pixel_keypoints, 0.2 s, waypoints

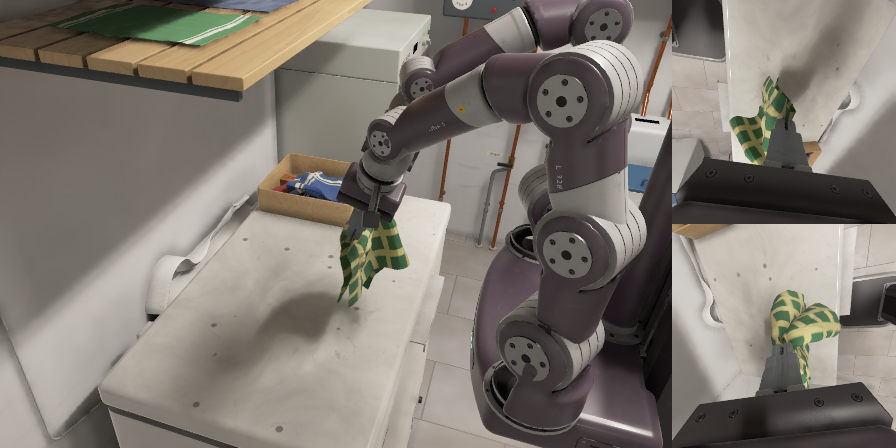R 72 -67 1042, -30 76 58, 91 40 -6, 3. L 34 8 952, -23 60 77, -91 -41 5, 2. Base. Camera 812, 2 -84 -54

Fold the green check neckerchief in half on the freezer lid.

R563365498532444493545453492 L541429492515500487525506487 B500500500
